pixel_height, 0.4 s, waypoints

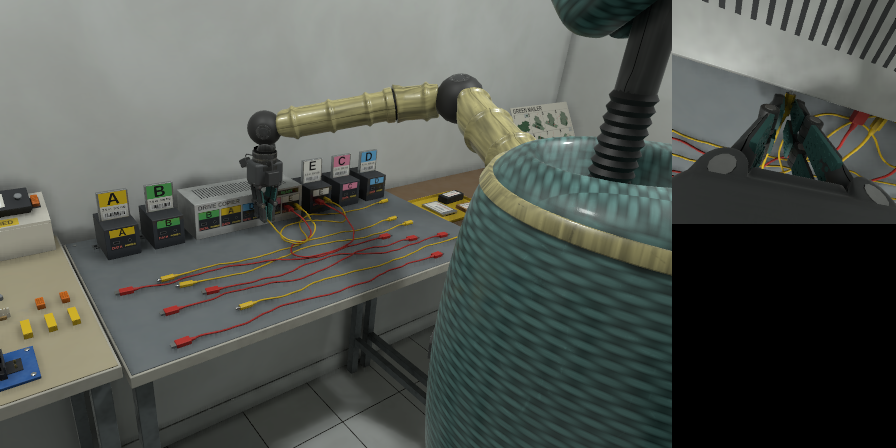R -161 538 1236, 0 100 0, 81 0 59, 11. Base. Camera 598, 2 41 91, 100 -6 0

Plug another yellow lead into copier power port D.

R263211060500500500489 B500500500
